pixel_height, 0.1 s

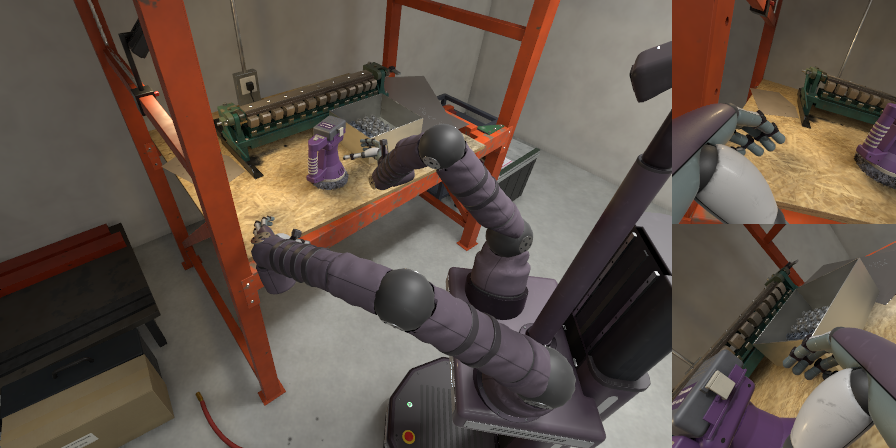R 63 744 1187, -84 23 48, 51 7 86, 114, tips 15 -24 137, 21 110 141, 4 110 141, -13 111 136, -28 111 118. L -145 772 791, 36 55 75, 83 18 -53, 114, tips 15 24 137, 21 -110 140, 4 -109 140, -13 -110 136, -28 -111 118. Camera 922, -1 68 73, 100 1 0

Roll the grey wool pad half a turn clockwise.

done
